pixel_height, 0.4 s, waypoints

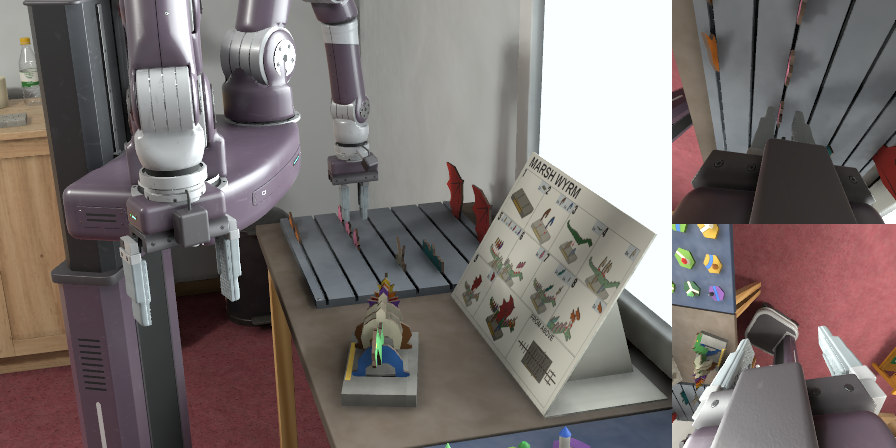R -182 431 932, 0 100 0, -85 0 -53, 94. L 13 656 1813, 1 100 0, 98 -1 20, 26. Base. Camera 719, -1 35 94, 100 4 0

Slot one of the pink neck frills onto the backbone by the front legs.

R186298288 L353233017 B500500500
